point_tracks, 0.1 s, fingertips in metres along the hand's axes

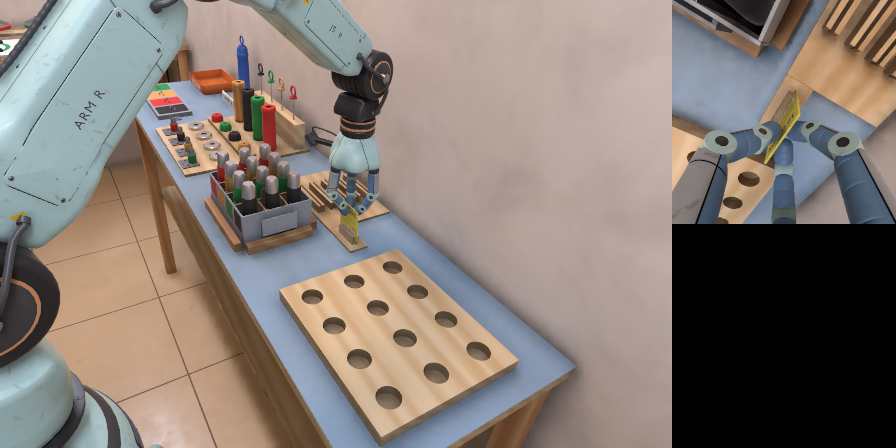R 28 -33 866, -5 82 57, 86 -25 44, 7, tips 0 -12 147, 10 6 147, -10 5 147. Base. Camera 518, 5 -82 -57
0: (354.8, 147.1, 0.798)
1: (343.8, 207.2, 0.860)
2: (355.8, 203.9, 0.872)
3 thumb: (0.000, -0.012, 0.147)
4 index: (0.010, 0.006, 0.147)
5 middle: (-0.010, 0.005, 0.147)
base: (0.000, 0.000, 0.000)

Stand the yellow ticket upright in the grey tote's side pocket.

0: (354.7, 147.1, 0.798)
1: (345.3, 206.8, 0.861)
2: (354.3, 204.3, 0.870)
3 thumb: (0.000, -0.007, 0.147)
4 index: (0.005, 0.003, 0.147)
5 middle: (-0.004, 0.002, 0.147)
